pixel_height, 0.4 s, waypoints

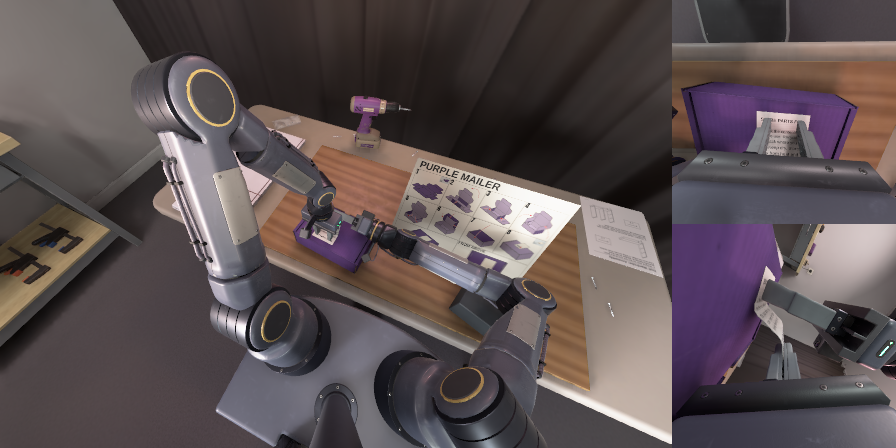R 2 619 422, -87 3 49, -27 -86 -43, 0. L -39 659 372, 2 100 1, -87 1 50, 36. Base. Camera 761, 0 85 53, 100 0 0

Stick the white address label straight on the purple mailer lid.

R336211146501501503515 L322234098498500502501 B500500500
